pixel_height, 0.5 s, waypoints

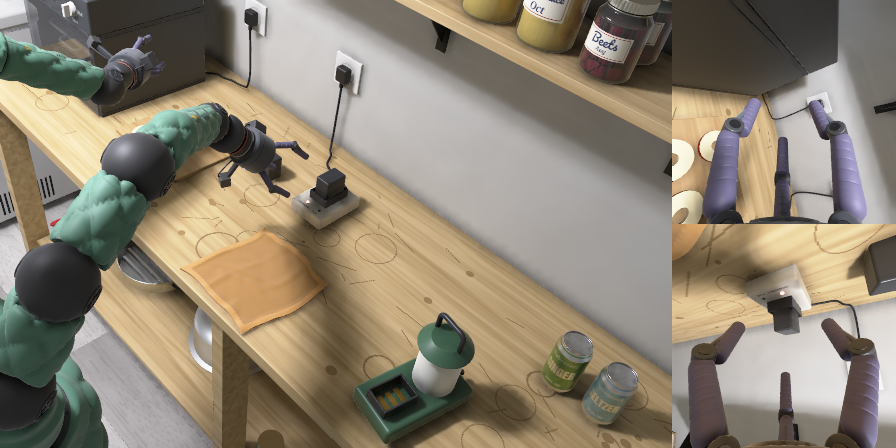R 4 909 1145, 66 68 32, -66 32 68, 92. L -351 818 1429, 13 21 97, 2 -98 20, 63. Camera 1042, 8 67 74, 99 -12 0

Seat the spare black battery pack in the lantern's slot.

R255144103503460484503 L146053224500499500500
